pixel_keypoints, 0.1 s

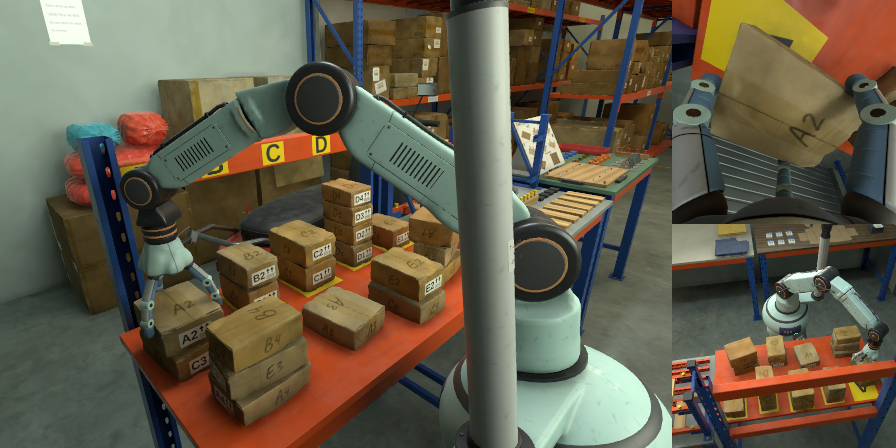R -320 166 790, 3 93 37, 70 25 -67, 142, tips 0 -80 147, 69 40 146, -67 38 147. Base. Camera 545, -2 -93 -37

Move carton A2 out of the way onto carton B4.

R329541500323601497358646502t500507499i500500500m499500500 B500500500
